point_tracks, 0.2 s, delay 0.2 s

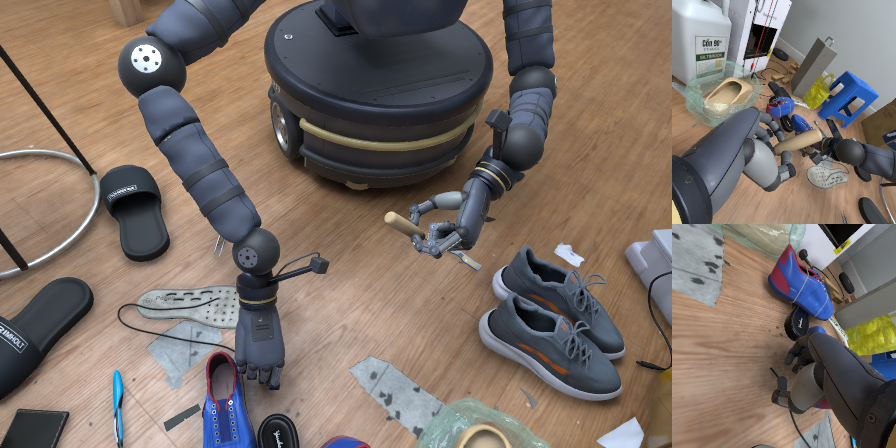R -119 246 762, -18 65 74, 23 76 -61, 10, tips 17 29 106, 17 65 108, 6 44 74, -10 40 66, -22 39 60. L 111 17 674, -92 29 28, -9 -83 55, 6, tips 18 -31 107, 19 -60 109, 6 -45 62, -10 -42 56, -22 -42 51. Camera 765, 7 -64 -77
0: (271.2, 333.2, 0.673)
1: (265.0, 356.7, 0.771)
2: (267.4, 373.4, 0.753)
3: (0.017, 0.029, 0.106)
4: (0.017, 0.065, 0.108)
5: (0.006, 0.044, 0.074)
6: (-0.010, 0.040, 0.066)
7: (-0.022, 0.039, 0.060)
10: (486.9, 210.8, 0.640)
11: (406.1, 226.7, 0.681)
12: (409.2, 241.1, 0.667)
13: (0.018, -0.031, 0.107)
14: (0.019, -0.060, 0.109)
15: (0.006, -0.045, 0.062)
16: (-0.010, -0.042, 0.056)
17: (-0.022, -0.042, 0.051)

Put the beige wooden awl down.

0: (271.7, 335.6, 0.678)
1: (265.7, 359.9, 0.775)
2: (267.6, 374.0, 0.759)
3: (0.017, 0.030, 0.105)
4: (0.018, 0.061, 0.106)
6: (-0.010, 0.040, 0.065)
7: (-0.021, 0.039, 0.059)
10: (487.0, 210.8, 0.640)
11: (406.6, 228.4, 0.679)
12: (409.0, 239.4, 0.668)
13: (0.019, -0.041, 0.102)
14: (0.021, -0.048, 0.102)
15: (0.006, -0.044, 0.063)
16: (-0.011, -0.042, 0.056)
